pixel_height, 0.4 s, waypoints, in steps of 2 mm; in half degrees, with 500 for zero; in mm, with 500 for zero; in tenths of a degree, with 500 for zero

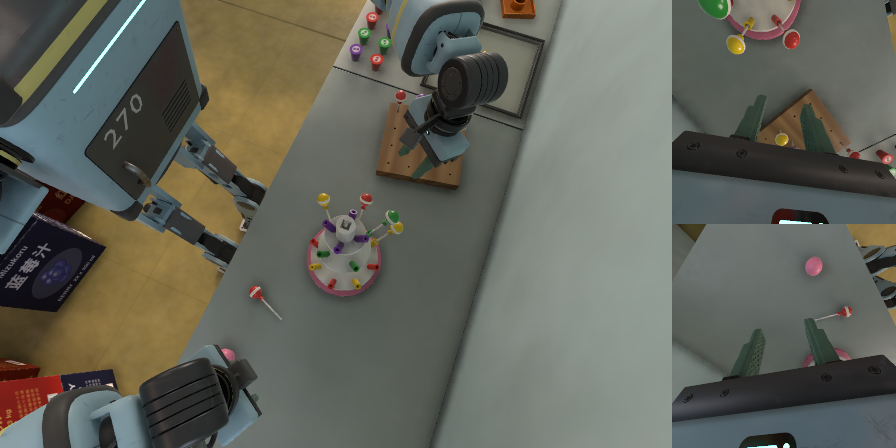R -154 600 -60, 0 100 -1, -62 0 78, 50. L 141 615 332, -22 97 -8, -43 -2 90, 43. Base. Camera 1609, -1 95 32, 100 1 0

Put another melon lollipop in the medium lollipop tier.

R238383504 L418125463509499476495 B500500500
